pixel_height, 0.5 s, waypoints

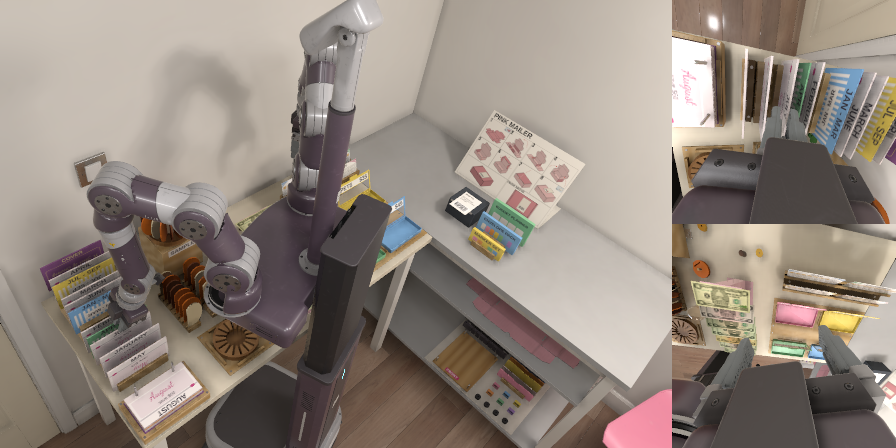R 38 1063 1367, 0 100 0, 44 0 90, 94. L -392 1241 786, -31 95 4, -66 -25 71, 12. Base. Camera 1434, 9 71 70, 99 -13 0

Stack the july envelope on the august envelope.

R302146371 L118321164495501464500 B500500500
